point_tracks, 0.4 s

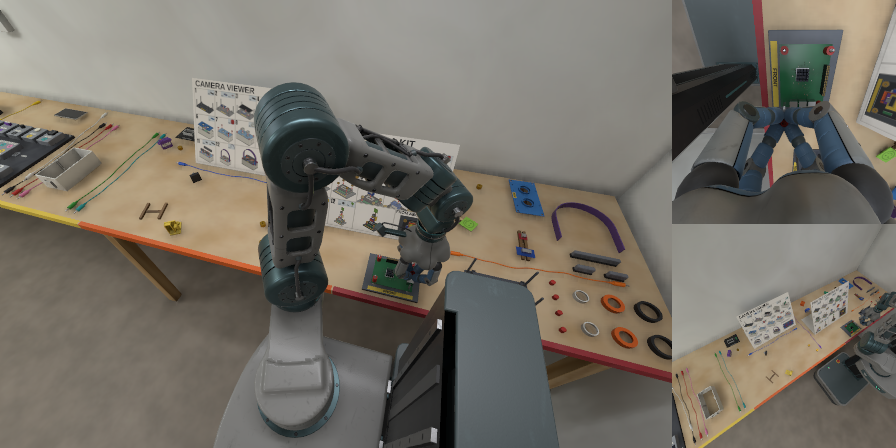R 187 117 701, -1 64 77, 87 -38 32, 7, tips 0 -13 157, 13 0 157, 0 13 157, -13 0 157. Base. Head -74 50. Camera 720, 0 -64 -77
0: (423.9, 242.2, 0.609)
1: (407.6, 273.7, 0.697)
2: (416.3, 269.0, 0.706)
3: (0.000, -0.013, 0.157)
4: (0.013, 0.000, 0.157)
5: (0.000, 0.013, 0.157)
6: (-0.013, 0.000, 0.157)
base: (0.000, 0.000, 0.000)
head: (-1.299, 0.878)

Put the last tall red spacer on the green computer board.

0: (424.1, 248.2, 0.624)
1: (409.2, 277.7, 0.713)
2: (415.5, 274.2, 0.719)
3: (0.000, -0.009, 0.155)
4: (0.006, 0.000, 0.153)
5: (0.000, 0.004, 0.153)
6: (-0.005, 0.000, 0.153)
